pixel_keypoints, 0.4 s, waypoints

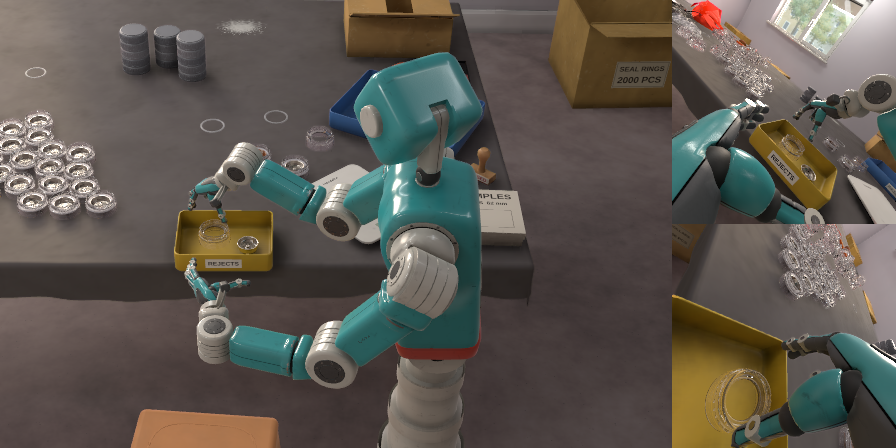R -247 -22 1973, -4 78 62, -84 -36 40, 63, tips 10 -8 81, 16 69 82, 4 70 83, -6 27 44, -14 25 40. L -196 79 1774, 49 -53 69, 87 31 -38, 63, tips 10 24 69, 14 -87 70, 3 -88 71, -8 -88 68, -20 -83 54. Camera 1311, 4 -78 -63

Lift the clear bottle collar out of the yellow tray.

R374403505397482512355474499t500500500i500500500m499500500r500500500l500500501 L347627500t500500500i500500500m500501500l500500499
